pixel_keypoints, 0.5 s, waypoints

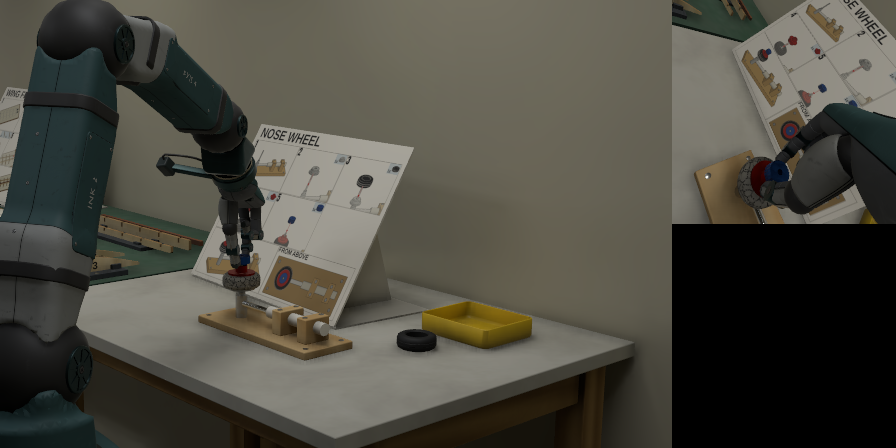R -142 48 1678, -2 98 18, 32 -17 93, 13, tips 15 27 124, 16 65 125, 7 45 70. Base. Camera 1314, 2 -98 -18

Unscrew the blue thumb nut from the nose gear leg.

R405428500402548504407544496t497520494i504479494m500500499 B500500500
